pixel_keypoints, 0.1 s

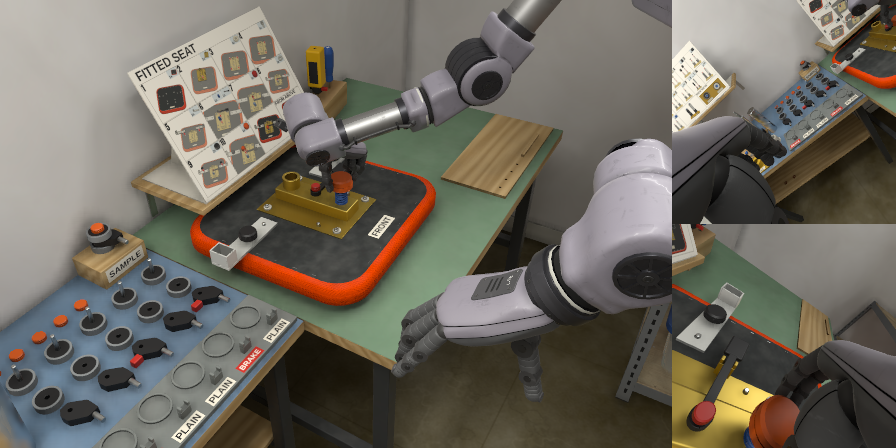R 11 -95 1333, 3 79 62, 69 -46 56, 49, tips 15 14 124, 23 78 125, 5 77 126, -12 43 55, -28 40 51. L 133 138 607, -1 83 56, 87 28 -40, 96, tips 15 12 123, 26 -105 124, 5 -106 125, -16 -106 122, -40 -102 103. Base. Camera 893, -3 -79 -62

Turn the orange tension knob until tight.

R502358500491444497517420503t501494500i501506500m500509500r500499505l500499504 L653565500t500500500i500500500m500500500l500500500 B500500500
